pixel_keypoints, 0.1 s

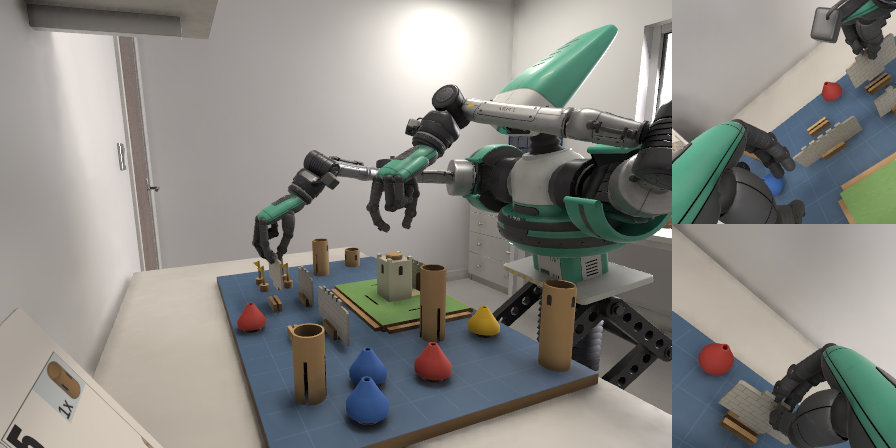R -131 69 853, -5 99 15, -91 1 -40, 0, tips 15 40 124, 24 55 125, 6 54 125, -10 42 57, -21 41 51. L 104 -3 707, 3 98 17, 94 -9 34, 29, tips 15 -25 124, 23 -69 126, 7 -69 125, -10 -40 66, -21 -39 60. Base. Camera 347, -3 -98 -18

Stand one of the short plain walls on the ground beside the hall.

R455433509457516511450517506t502511496i499496498m500495497r500500500l500500500 L557394500571494502544498499t500500500i500500500m500500500r500500499l500500500 B500500500
